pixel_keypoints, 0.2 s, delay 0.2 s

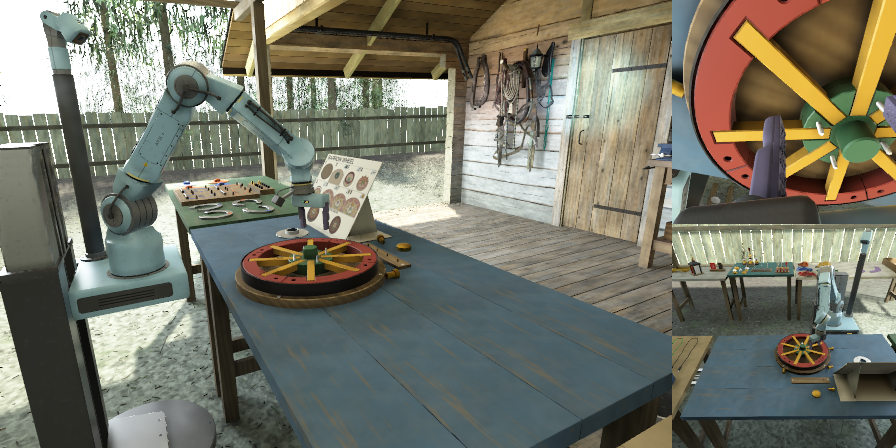R -90 -1 1173, 6 97 25, 87 6 -48, 65. Base. Camera 413, -3 -97 -25

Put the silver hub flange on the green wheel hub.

R456432581446488572472488589 B500500500
